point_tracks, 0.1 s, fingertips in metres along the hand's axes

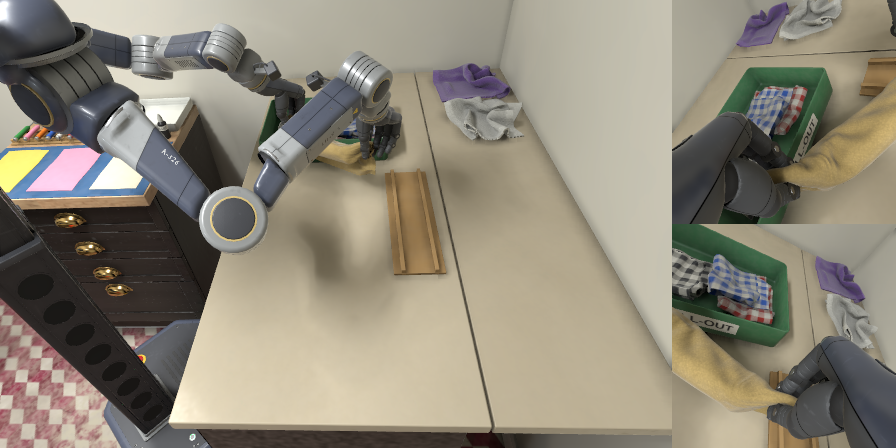R 68 -157 880, -5 71 70, 41 -63 66, 0, tips 15 36 125, 19 51 126, 4 49 126, -12 47 121, -27 49 109. L -94 -222 963, 14 79 60, -70 50 -50, 2, tips 14 -34 125, 23 -50 125, 3 -52 126, -12 -47 122, -28 -49 109. Base. Camera 641, -7 -72 -70
0: (373.4, 96.4, 0.796)
1: (365.3, 151.1, 0.873)
2: (368.6, 146.3, 0.887)
3 thumb: (0.015, 0.036, 0.125)
4 index: (0.019, 0.051, 0.126)
5 middle: (0.004, 0.049, 0.126)
6 ring: (-0.012, 0.047, 0.121)
7 little: (-0.027, 0.049, 0.109)
10: (283.7, 75.2, 0.891)
11: (291.0, 128.9, 0.957)
12: (298.1, 125.2, 0.968)
13 thumb: (0.014, -0.034, 0.125)
14 index: (0.023, -0.050, 0.125)
15 middle: (0.003, -0.052, 0.126)
16 ring: (-0.012, -0.047, 0.122)
17 little: (-0.028, -0.049, 0.109)
base: (0.000, 0.000, 0.000)

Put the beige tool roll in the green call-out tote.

0: (373.7, 92.3, 0.803)
1: (365.7, 147.1, 0.880)
2: (368.7, 142.3, 0.894)
3 thumb: (0.018, 0.067, 0.112)
4 index: (0.019, 0.034, 0.119)
5 middle: (0.005, 0.042, 0.121)
7 little: (-0.028, 0.050, 0.109)
10: (281.4, 73.4, 0.893)
11: (289.6, 127.0, 0.960)
12: (295.7, 123.5, 0.970)
13 thumb: (0.018, -0.066, 0.112)
14 index: (0.019, -0.034, 0.119)
15 middle: (0.005, -0.044, 0.122)
